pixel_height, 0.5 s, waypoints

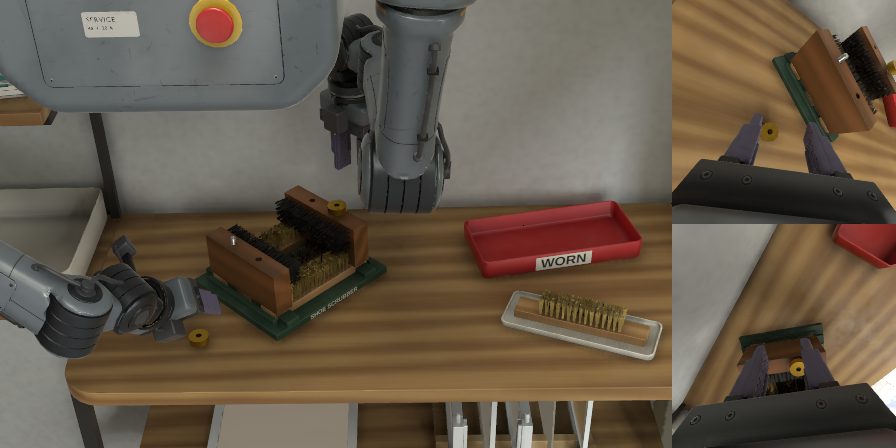R -13 830 1367, 0 100 0, 69 0 -72, 43. L -252 921 1134, 26 68 69, 93 -37 2, 55. Base. Camera 985, -3 57 82, 100 5 0

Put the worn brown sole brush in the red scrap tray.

R354164156 L194302072446436469500 B500500500
